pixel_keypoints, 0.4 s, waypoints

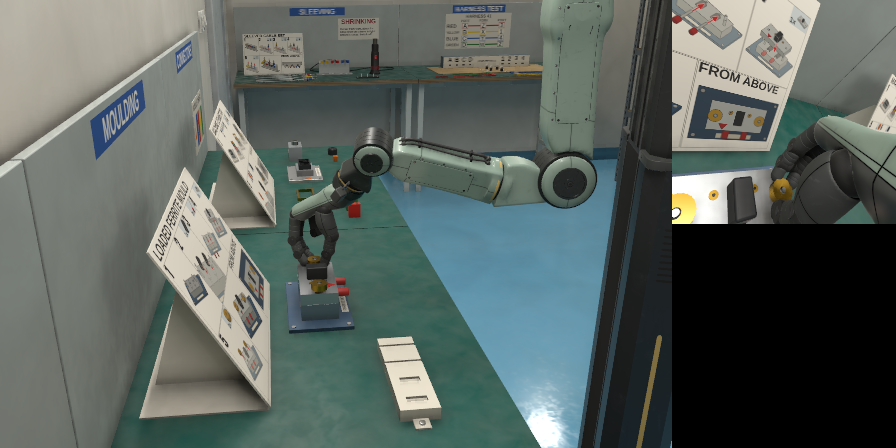R -44 68 1287, 1 94 35, -83 -19 53, 19, tips 14 36 148, 32 72 149, 7 75 149, -13 52 67. Base. Camera 597, -1 -94 -35

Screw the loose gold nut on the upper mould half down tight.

R476464500481551502473545499t517526491i497490496m500488495r500500500 B500500500
